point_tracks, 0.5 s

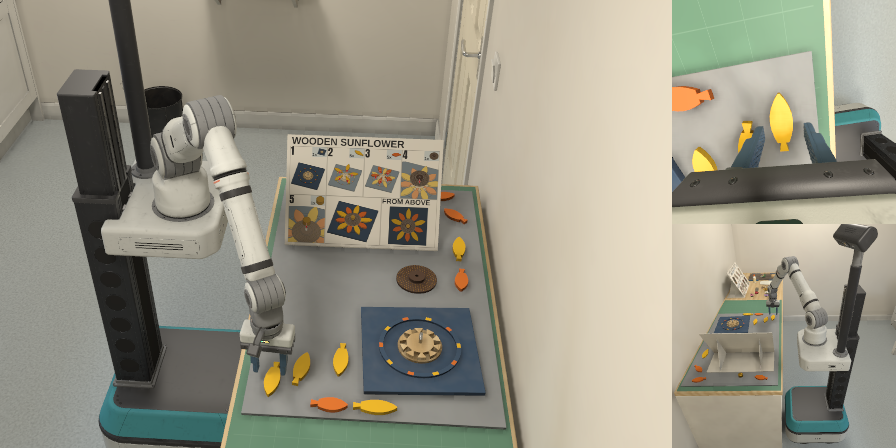R -147 317 1693, -1 79 61, -99 -9 11, 50. Base. Camera 1339, 1 -79 -61
0: (266.3, 327.9, 1.619)
1: (284.4, 368.0, 1.689)
2: (253.3, 364.4, 1.696)
base: (0.000, 0.000, 0.000)

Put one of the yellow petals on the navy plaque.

0: (267.8, 333.3, 1.628)
1: (285.7, 373.0, 1.697)
2: (254.7, 369.5, 1.705)
